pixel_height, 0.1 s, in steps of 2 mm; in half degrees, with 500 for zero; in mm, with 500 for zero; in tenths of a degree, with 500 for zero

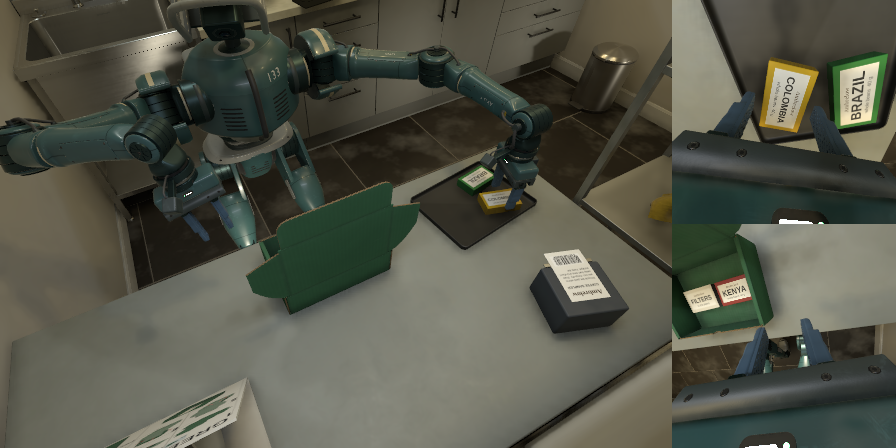R -263 560 477, 23 97 -8, -88 18 -44, 41. L 383 695 675, 0 100 -1, -15 1 99, 70. Base. Camera 1542, -4 76 65, 100 5 0

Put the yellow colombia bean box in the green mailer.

R215227491 L500197414500500500500
